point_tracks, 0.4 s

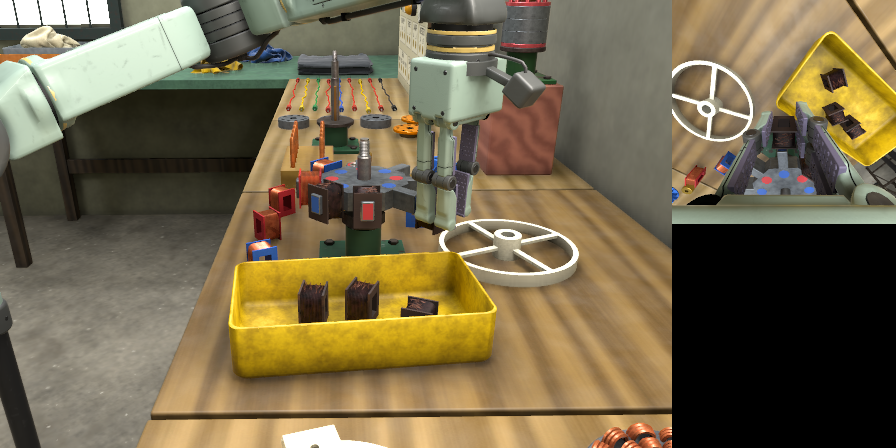R 117 -22 607, 1 92 39, -75 26 -61, 29. Base. Camera 328, -1 -92 -38
0: (456.6, 84.8, 0.560)
1: (462.4, 196.5, 0.622)
2: (432.7, 207.9, 0.592)
base: (0.000, 0.000, 0.000)

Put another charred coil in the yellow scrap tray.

0: (446.2, 87.8, 0.540)
1: (455.1, 205.9, 0.594)
2: (421.3, 212.1, 0.579)
